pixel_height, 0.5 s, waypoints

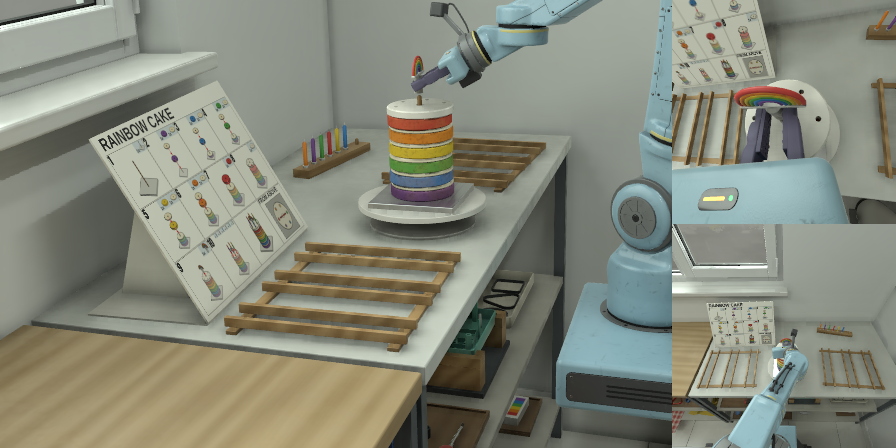R 127 320 1706, -86 48 19, 22 0 98, 14. Base. Camera 570, -2 31 95, 100 5 0

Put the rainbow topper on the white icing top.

R420092231500499500495 B500500500
